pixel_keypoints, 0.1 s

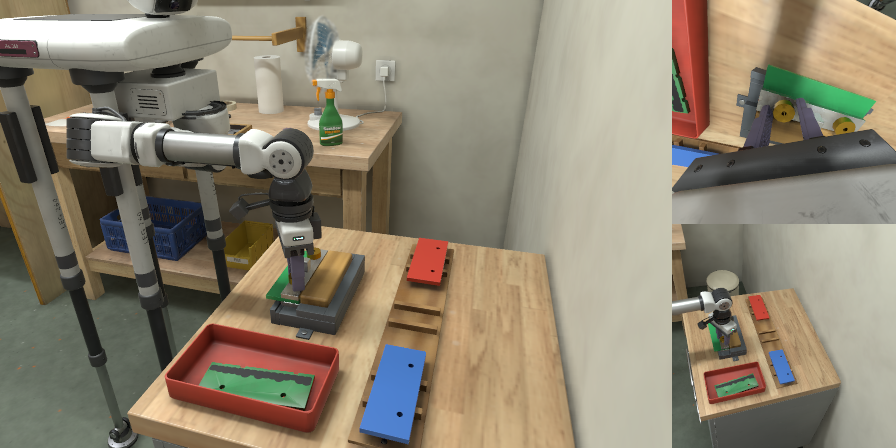R -69 92 823, 1 89 46, -24 -44 86, 34. Base. Camera 522, -2 -89 -46

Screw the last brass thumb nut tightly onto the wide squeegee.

R456484500471587505449567495
